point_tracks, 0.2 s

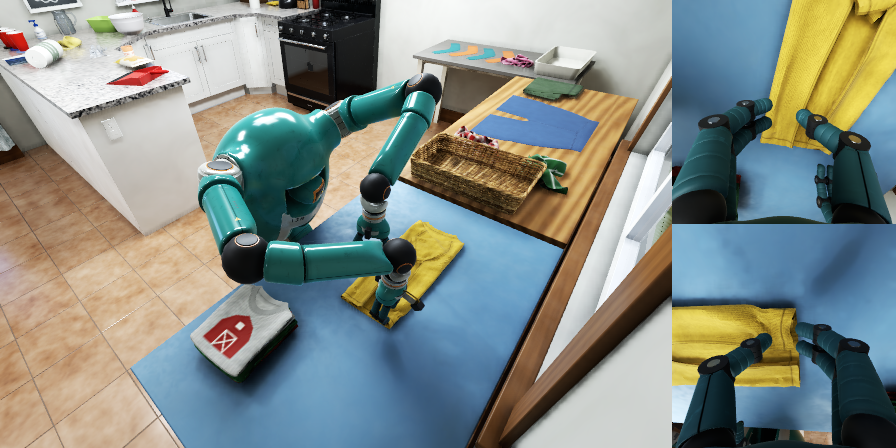R 134 221 854, 2 67 74, -67 56 -48, 26, tips 0 -22 145, 12 21 147, -12 21 147. L 102 90 946, 4 75 66, 88 28 -37, 26, tips 0 22 145, 12 -21 147, -12 -21 147. Base. Camera 1574, -3 -75 -66
0: (391.9, 284.2, 0.764)
1: (392.3, 302.9, 0.865)
2: (381.7, 315.1, 0.843)
3: (0.000, -0.022, 0.145)
4: (0.012, 0.021, 0.147)
5: (-0.012, 0.021, 0.147)
10: (372.4, 223.1, 0.866)
11: (378.4, 257.1, 0.938)
12: (363.5, 251.9, 0.955)
13: (0.000, 0.022, 0.145)
14: (0.012, -0.021, 0.147)
15: (-0.012, -0.021, 0.147)
base: (0.000, 0.000, 0.000)

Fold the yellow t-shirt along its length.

0: (391.4, 284.5, 0.766)
1: (392.3, 303.4, 0.866)
2: (381.6, 315.6, 0.844)
3: (0.000, -0.023, 0.145)
10: (367.5, 228.8, 0.855)
11: (374.9, 261.2, 0.930)
12: (358.5, 259.2, 0.939)
